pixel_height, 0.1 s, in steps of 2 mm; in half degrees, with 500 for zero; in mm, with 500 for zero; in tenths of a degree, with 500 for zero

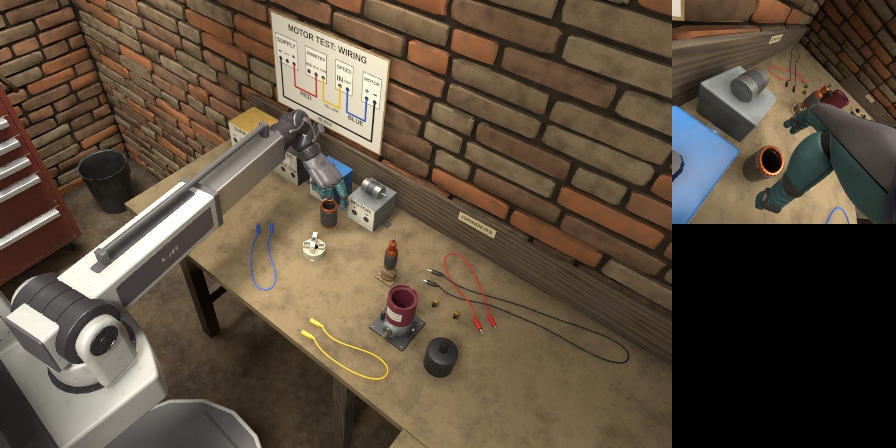R -4 994 1028, 0 100 0, 77 0 -64, 93, tips 15 -10 122, 24 103 119, 6 104 123, -9 32 81, -20 34 80. Base. Camera 1957, 1 74 68, 100 -1 0

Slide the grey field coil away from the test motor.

Rt500500500i499500500m500500500r500499497l502499493 B500500500
